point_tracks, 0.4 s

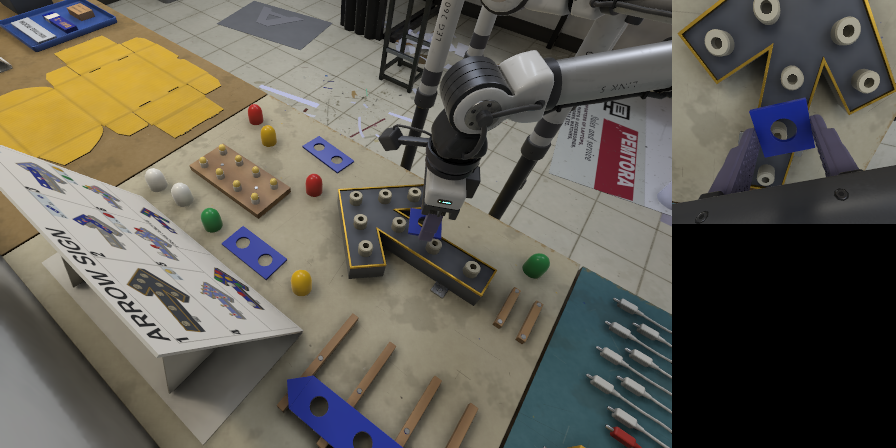R 147 -8 581, -3 60 80, 20 -78 59, 51. Base. Camera 548, 4 -60 -80
0: (447.6, 163.3, 0.484)
1: (425.6, 235.6, 0.560)
2: (427.9, 201.4, 0.601)
base: (0.000, 0.000, 0.000)

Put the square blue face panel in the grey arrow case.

0: (389.2, 129.4, 0.515)
1: (380.2, 200.3, 0.593)
2: (377.1, 173.6, 0.630)
